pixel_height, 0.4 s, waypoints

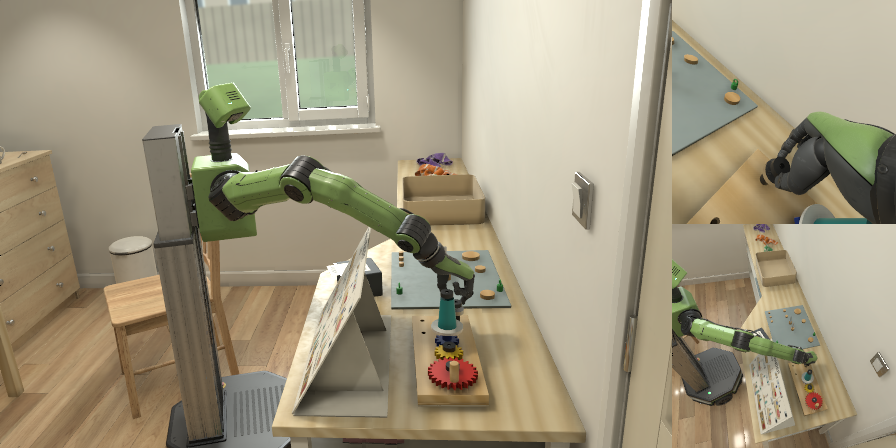R 248 642 1244, 1 100 4, 99 -2 12, 10, tips 10 30 125, 20 65 126, 6 45 69, -11 41 61. Base. Camera 737, -2 32 95, 100 6 0

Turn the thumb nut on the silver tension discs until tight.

R454300096500500500504t505496500i494505500m500500500r500500500 B500500500
